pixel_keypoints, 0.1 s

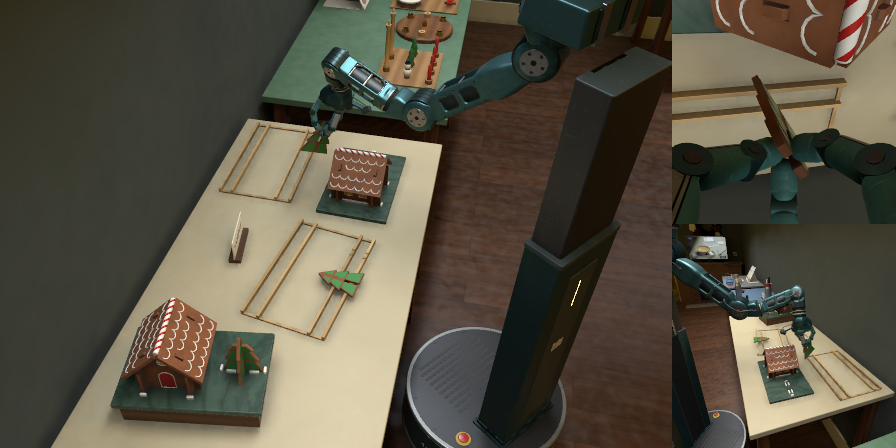R -39 -274 1922, -38 73 58, -64 25 -73, 6, tips 0 -10 149, 12 7 150, -9 5 149. Base. Camera 1284, 0 -74 -68

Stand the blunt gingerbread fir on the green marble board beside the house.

R515297512503346512500349515t500502499i491495495m505497497 B500500500
